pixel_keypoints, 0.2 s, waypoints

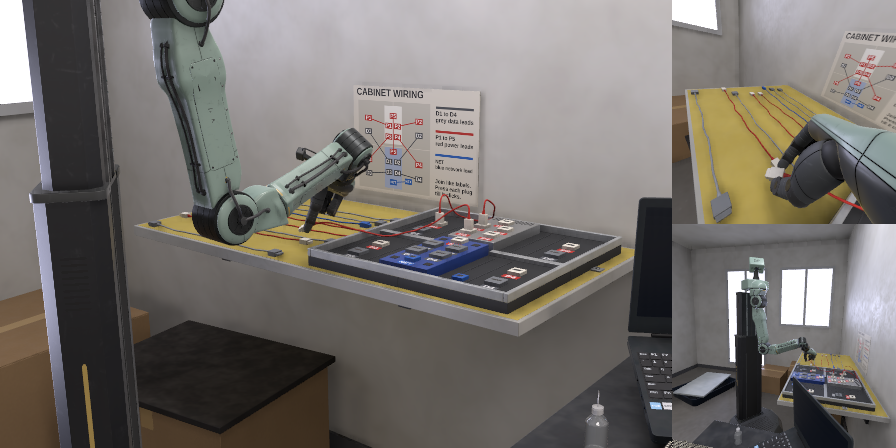R -61 -3 1927, -38 87 31, 9 -30 95, 5, tips 20 38 149, 22 71 150, 8 53 78, -14 50 70. Base. Camera 531, -2 -97 -24

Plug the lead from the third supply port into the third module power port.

R493420495479493497479489494t501509498i501492497m500501498r500501498 B500500500
